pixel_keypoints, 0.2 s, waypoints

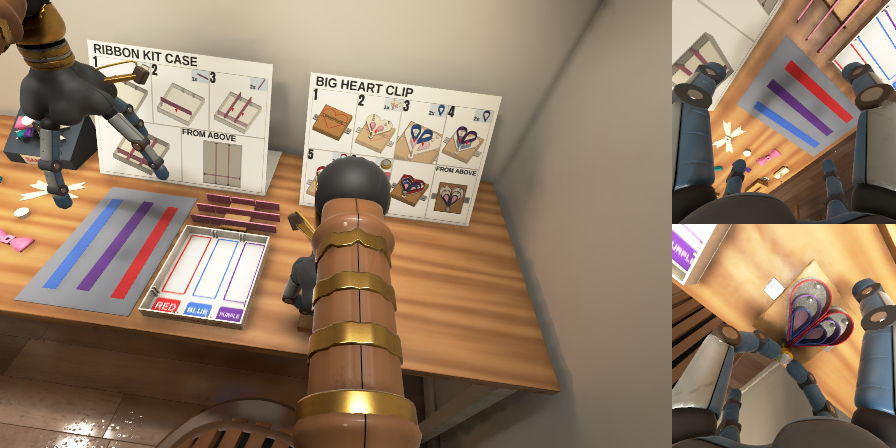R -7 157 552, -9 67 74, 99 14 -1, 19, tips 0 -19 162, 121 0 174, 0 19 162, -121 0 174. L -437 -120 611, -8 67 74, 98 20 -7, 195, tips 0 110 179, 110 0 179, 0 -110 179, -110 0 179. Camera 569, 8 -67 -74

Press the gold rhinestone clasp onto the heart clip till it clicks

R500579502488633502501637502t500503498i500500500m500496497r500500500 L239316499324420500220389500
